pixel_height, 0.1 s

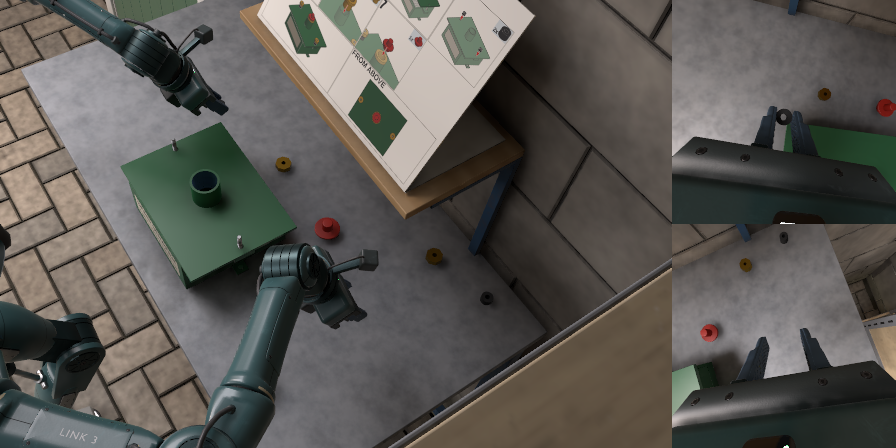R 84 1024 508, 45 87 21, 43 0 -90, 45. L -160 1042 918, 47 84 27, 50 -1 -87, 21. Base. Camera 1173, 5 84 53, 100 -6 0

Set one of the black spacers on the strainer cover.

R350299149 L202107143500500500494
